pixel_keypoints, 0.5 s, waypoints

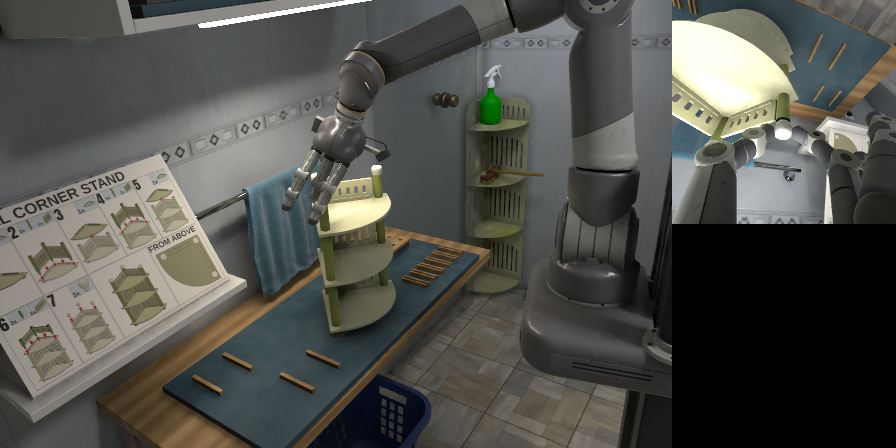R -28 -68 1156, -30 79 53, -38 41 -83, 20, tips 0 -24 176, 30 111 168, 0 20 178, -30 110 168. Base. Camera 802, -9 -90 -42

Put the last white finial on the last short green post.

R503383502489451497484458507t500502500i500500500m500496499r500500500 B500500500
